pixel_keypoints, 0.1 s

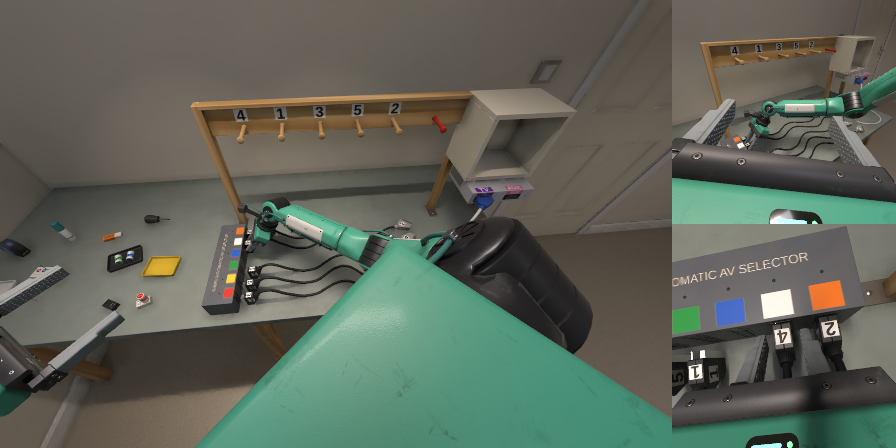R -313 71 928, -60 57 57, -10 -75 65, 38. L -352 103 351, 49 -61 63, 85 48 -20, 110. Camera 803, 0 -66 -75

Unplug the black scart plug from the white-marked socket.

R429503506413539507415520506 L133738501
